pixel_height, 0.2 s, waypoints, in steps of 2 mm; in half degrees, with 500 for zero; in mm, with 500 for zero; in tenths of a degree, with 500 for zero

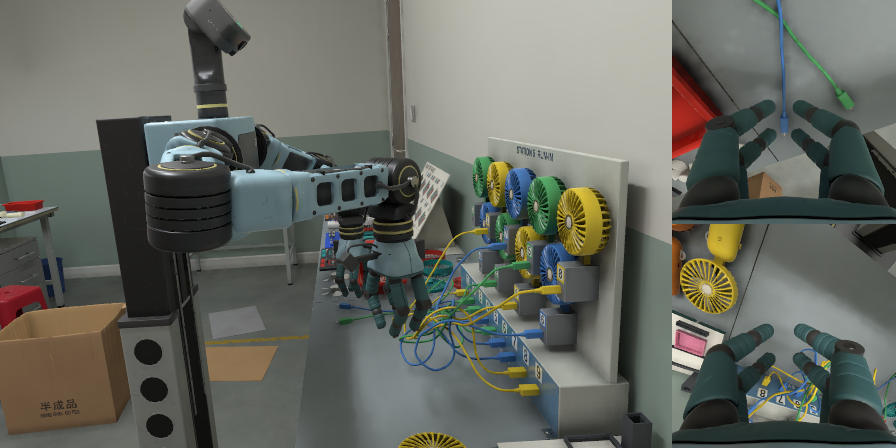R 73 325 746, 0 100 0, -47 0 88, 20, tips 19 -18 131, 19 18 131, -19 18 131, -19 -18 131. L 18 435 1207, 0 100 0, -45 0 -89, 17, tips 18 17 131, 19 -17 131, -19 -16 131, -19 16 131. Base. Camera 1288, -1 22 98, 100 7 0

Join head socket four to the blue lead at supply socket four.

R397320482500500500501t500500500i500500500m500500500r500500500 L353291424500500500499t500500501i500500500m500500500r500501500
